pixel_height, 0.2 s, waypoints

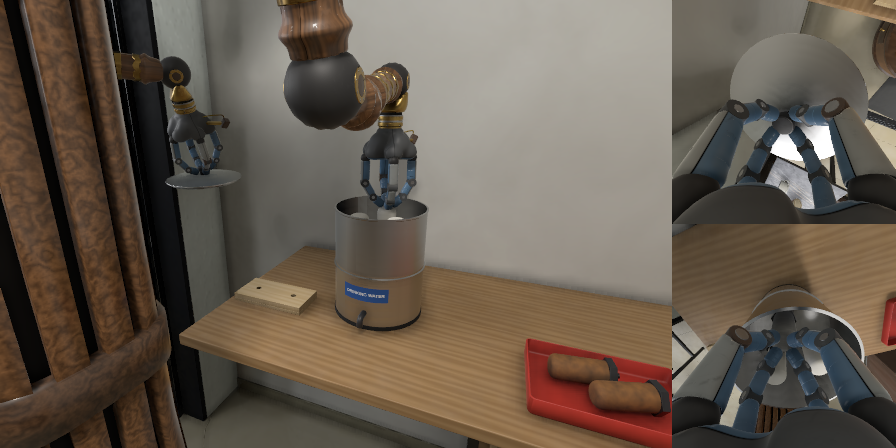R 129 242 931, 0 100 -1, 6 -1 -100, 21, tips 0 -21 179, 18 2 178, -1 19 179, -16 -1 177. L -413 198 1175, 5 95 32, 61 22 -76, 27, tips 0 24 176, 23 0 176, 0 -23 176, -24 0 176. Camera 518, 0 31 95, 100 0 0

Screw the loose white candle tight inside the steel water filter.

R387200277500456500502t500500500i503498501m500502500r496500501 L202166321500500500485t501478486i463497473m503536475r536499474
